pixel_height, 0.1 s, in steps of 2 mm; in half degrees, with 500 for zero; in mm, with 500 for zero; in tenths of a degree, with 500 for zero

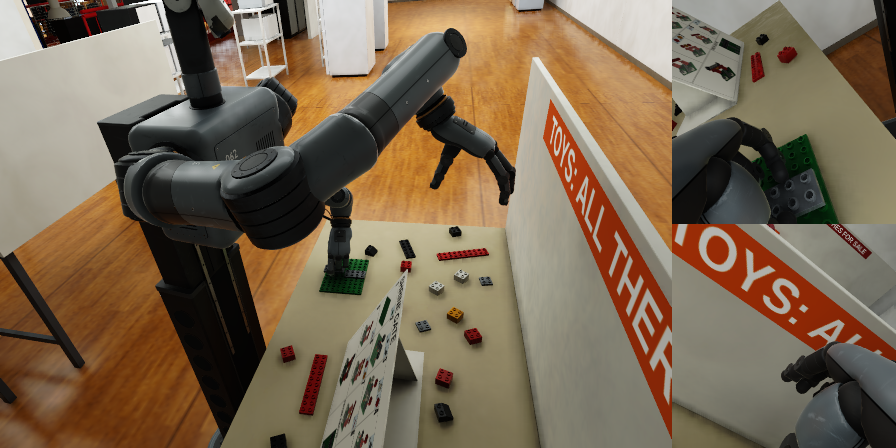R 204 367 652, 0 100 0, 93 0 -37, 96, tips 17 -13 122, 29 106 123, 6 107 125, -18 107 121. L -77 821 998, -8 100 1, 3 -1 100, 14, tips 17 -25 108, 26 -67 108, 6 -45 63, -14 -43 56. Base. Camera 1606, -5 55 84, 100 9 0

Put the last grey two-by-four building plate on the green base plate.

R468185619 L335270390500501499486t501496498i499506498m500500500r500500500 B500500500
